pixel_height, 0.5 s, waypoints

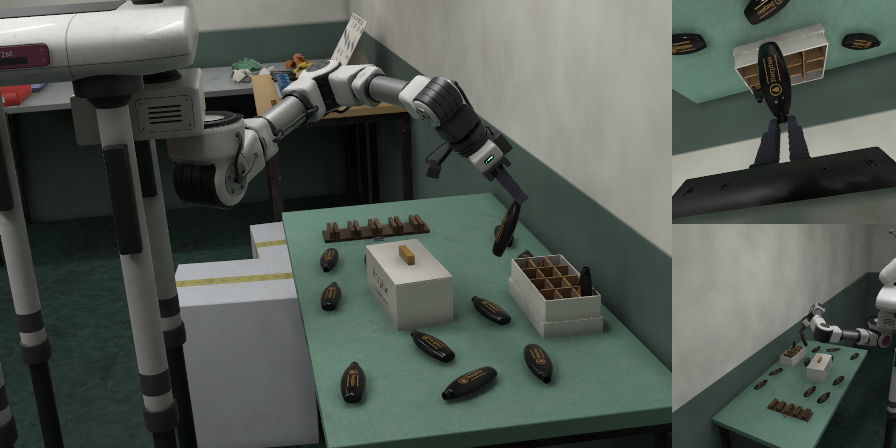R 291 471 1466, 62 78 6, -9 0 100, 12. Base. Camera 708, -2 33 95, 100 6 0

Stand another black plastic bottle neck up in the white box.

R567203215503499463488 B500500500
